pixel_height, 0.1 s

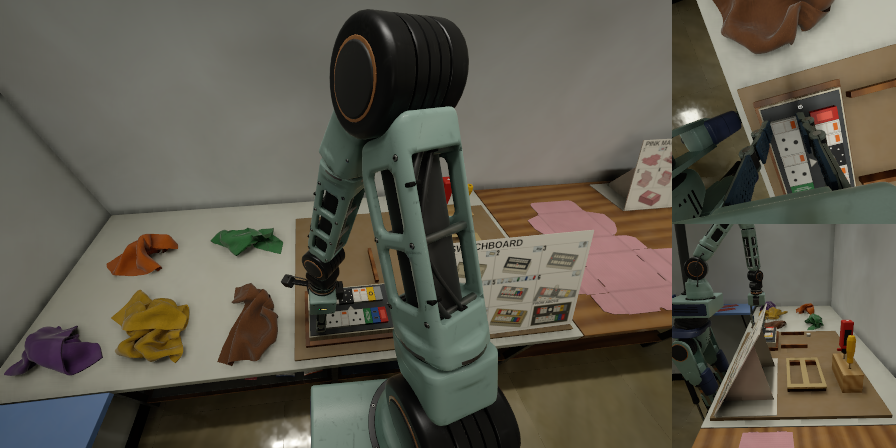R -46 692 296, -7 100 -1, -10 0 99, 43. Base. Camera 780, 0 72 69, 100 0 0

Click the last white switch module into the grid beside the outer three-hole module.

R319317084500500500491 B500500500
